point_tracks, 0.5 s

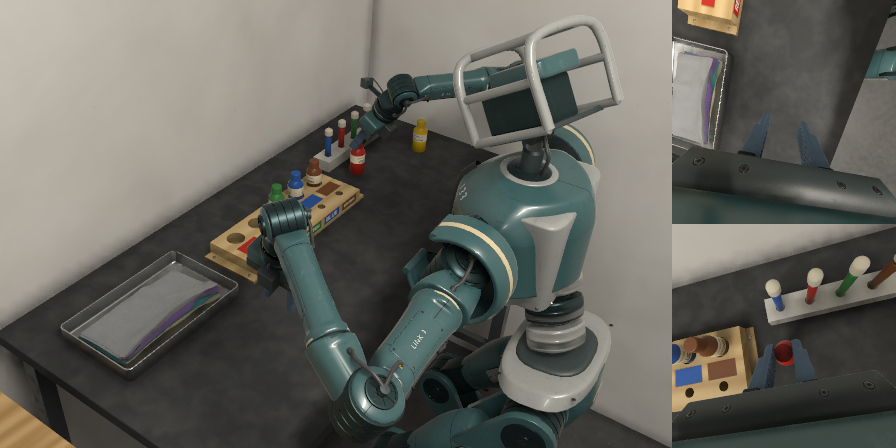R 56 -205 1877, -46 49 74, 58 -46 67, 23. L -95 126 1292, -7 63 78, 82 48 -31, 38. Base. Camera 1031, 4 -81 -58
0: (381.9, 112.5, 1.789)
1: (352.6, 144.6, 1.863)
2: (362.2, 137.9, 1.892)
10: (281.0, 254.6, 1.199)
11: (293.3, 304.7, 1.283)
12: (266.4, 287.3, 1.301)
base: (0.000, 0.000, 0.000)

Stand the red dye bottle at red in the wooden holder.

0: (380.9, 104.9, 1.753)
1: (351.5, 137.7, 1.828)
2: (360.5, 131.4, 1.854)
